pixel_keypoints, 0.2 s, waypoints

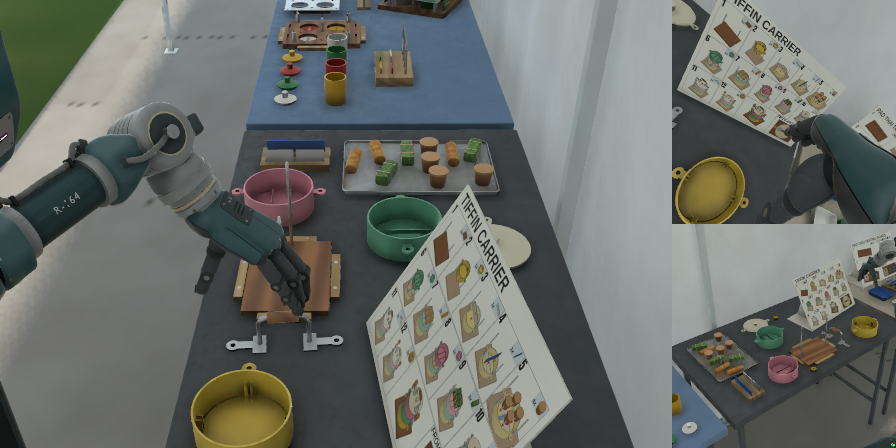R -102 79 907, -6 85 53, 100 9 -3, 96, tips 15 -12 123, 21 106 124, 4 106 125, -13 107 122, -28 104 102. Base. Camera 867, -1 -82 -58

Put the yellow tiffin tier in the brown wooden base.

R406481487350585496443620493t500500500i500500500m500500500r500500500l500500500
